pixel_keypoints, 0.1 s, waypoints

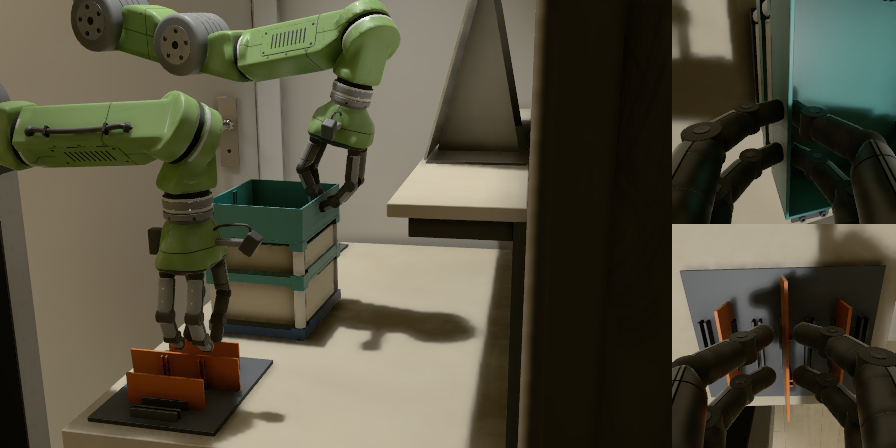R -170 137 971, 3 97 25, -26 25 -93, 13, tips 18 -14 147, 18 15 147, -18 14 146, -18 -14 147. L -18 -36 1186, -25 92 31, -92 -32 22, 0, tips 19 6 146, 18 -6 145, -18 -6 145, -18 7 146. Base. Camera 447, -2 -97 -25

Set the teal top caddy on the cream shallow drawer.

R355544502366676500357690504t500500500i500500500m500500500r500501500 L506352500480461501494469500t500501500i500501500m500501500r500499500 B501500500
